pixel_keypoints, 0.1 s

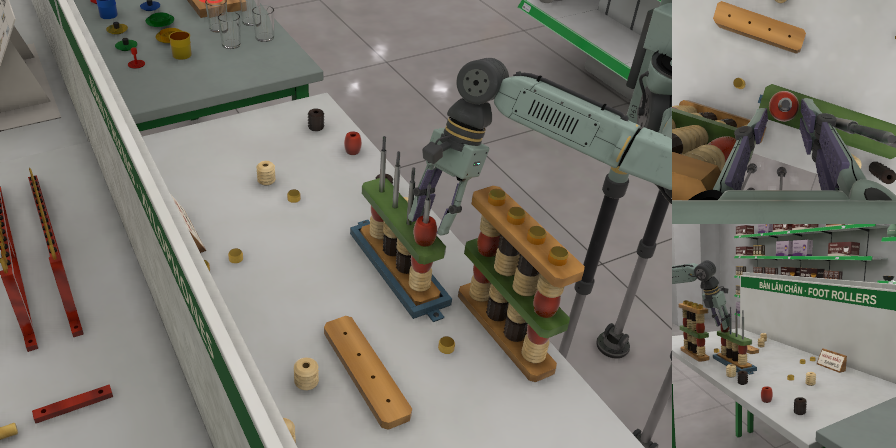R 165 -12 1329, -27 87 40, -69 -47 56, 42. Base. Camera 1021, 0 -77 -64

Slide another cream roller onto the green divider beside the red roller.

R628373507618480506591456506 B500500500
